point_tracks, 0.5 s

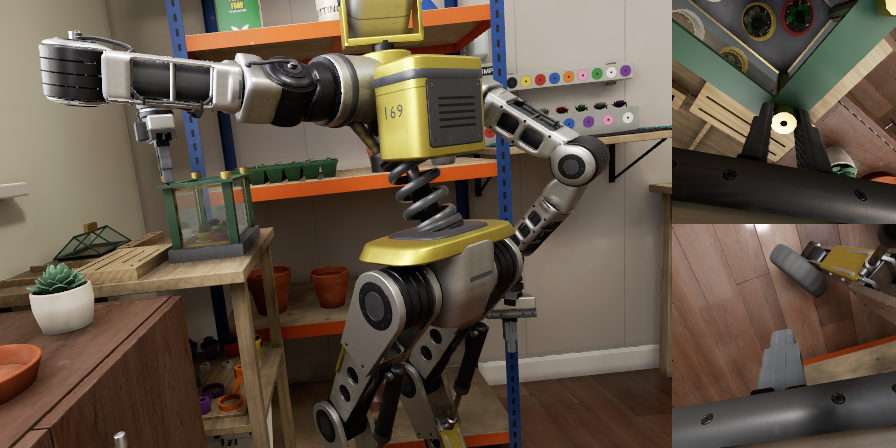R 414 291 1072, 6 100 3, -100 6 7, 0. L -347 -96 930, 10 98 16, 46 10 -88, 22. Base. Camera 1033, -10 -98 -17
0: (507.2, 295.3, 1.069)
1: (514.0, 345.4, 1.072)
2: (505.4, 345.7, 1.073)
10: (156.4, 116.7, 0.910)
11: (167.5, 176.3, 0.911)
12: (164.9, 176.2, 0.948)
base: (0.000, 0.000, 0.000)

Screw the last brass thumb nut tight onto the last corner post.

0: (507.2, 295.2, 1.068)
1: (514.1, 345.3, 1.071)
2: (505.3, 345.6, 1.073)
10: (156.0, 117.3, 0.911)
11: (159.3, 177.6, 0.918)
12: (172.2, 175.9, 0.943)
